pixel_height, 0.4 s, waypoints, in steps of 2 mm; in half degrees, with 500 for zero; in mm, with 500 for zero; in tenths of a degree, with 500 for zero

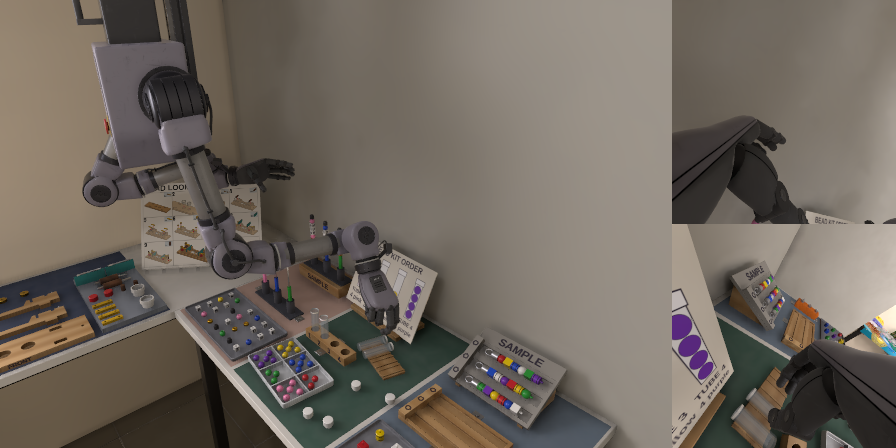R 91 705 973, -9 99 10, 49 13 -86, 28, tips 15 26 124, 22 69 125, 5 68 125, -11 40 66, -27 38 60. L -196 456 1387, 76 22 -62, -65 37 -67, 96, tips 15 12 123, 26 -105 124, 5 -106 125, -16 -106 121, -40 -102 103. Base. Camera 1560, -1 41 91, 100 3 0

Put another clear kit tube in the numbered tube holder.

R387340402481513509499t500500500i500500500m500499500r500500500l500500500 L276177552500500500500t500500500r500500500 B500500500
